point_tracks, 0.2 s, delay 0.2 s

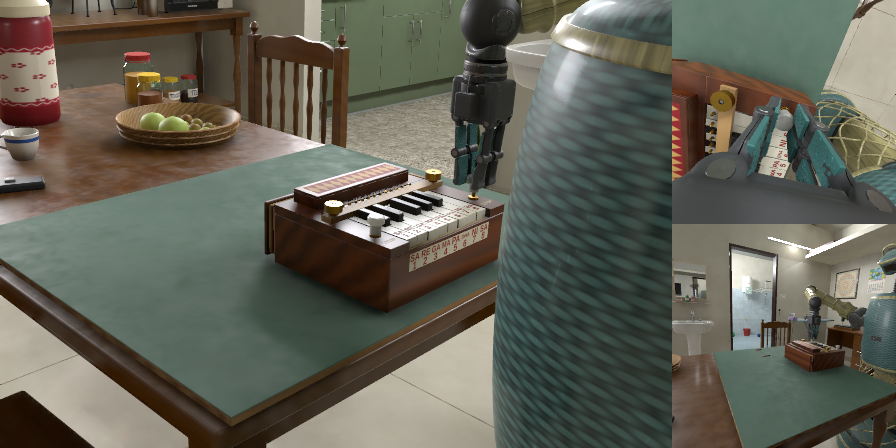R 214 -78 1191, -3 93 36, 71 28 -65, 20. Base. Camera 508, 3 -93 -36
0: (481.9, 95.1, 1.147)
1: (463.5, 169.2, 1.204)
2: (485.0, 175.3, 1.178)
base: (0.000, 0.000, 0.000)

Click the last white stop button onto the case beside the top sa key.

0: (481.1, 100.1, 1.150)
1: (464.4, 174.3, 1.205)
2: (482.5, 179.6, 1.183)
